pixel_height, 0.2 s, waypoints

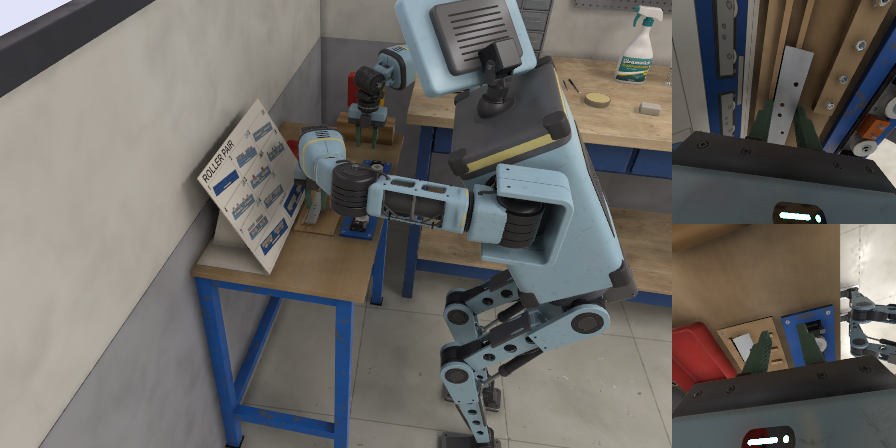R 103 880 1558, -1 100 0, 97 0 -24, 37. L -47 925 1292, 0 100 0, 98 0 -20, 30. Base. Camera 951, 1 61 79, 100 -1 0

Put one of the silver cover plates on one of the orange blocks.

R365143071500500500500 L315203027500500500492 B500500500
